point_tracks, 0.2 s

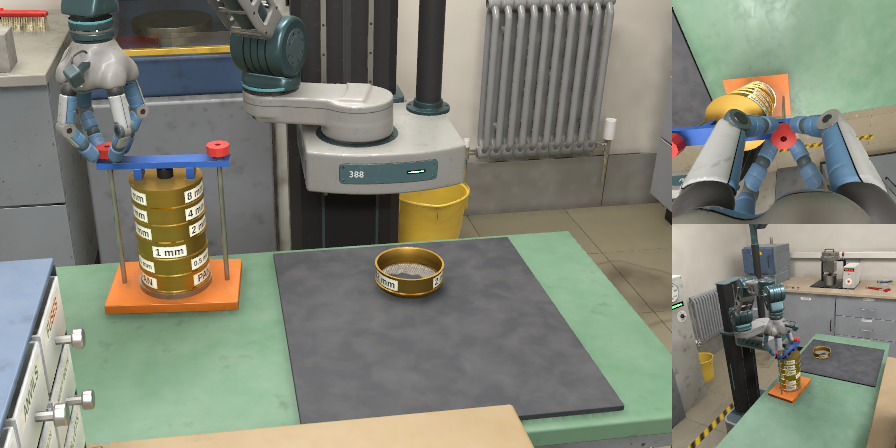R -333 -112 1259, 0 90 44, -68 -33 66, 26, tips 0 -23 157, 23 0 157, 0 23 157, -24 0 157. Base. Camera 707, 0 -89 -45
0: (95.5, 65.0, 1.206)
1: (113.8, 150.1, 1.244)
2: (97.8, 141.5, 1.274)
3: (0.000, -0.023, 0.157)
4: (0.023, 0.000, 0.157)
5: (0.000, 0.023, 0.157)
6: (-0.024, 0.000, 0.157)
base: (0.000, 0.000, 0.000)

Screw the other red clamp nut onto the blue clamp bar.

0: (95.5, 64.2, 1.206)
1: (105.7, 148.8, 1.246)
2: (105.8, 141.1, 1.273)
3: (0.000, -0.008, 0.150)
4: (-0.002, 0.000, 0.143)
5: (0.000, -0.001, 0.144)
6: (0.000, 0.000, 0.144)
